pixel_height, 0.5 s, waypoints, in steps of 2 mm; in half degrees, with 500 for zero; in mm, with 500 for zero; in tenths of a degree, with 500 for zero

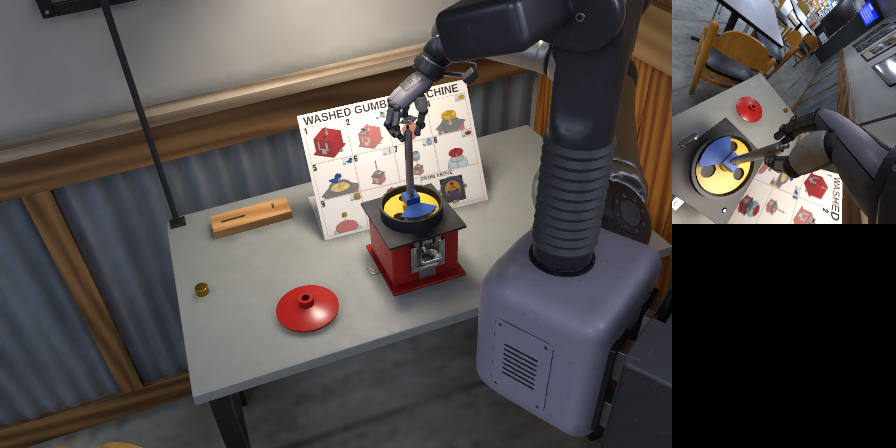R 75 625 1068, 1 100 -1, -95 1 -31, 21, tips 13 22 104, 20 56 105, 6 56 105, -8 34 55. Base. Camera 1715, -7 61 79, 99 11 0

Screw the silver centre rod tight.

R406132546499390502499t500500500i500501500m500500500r500500500 B500500500
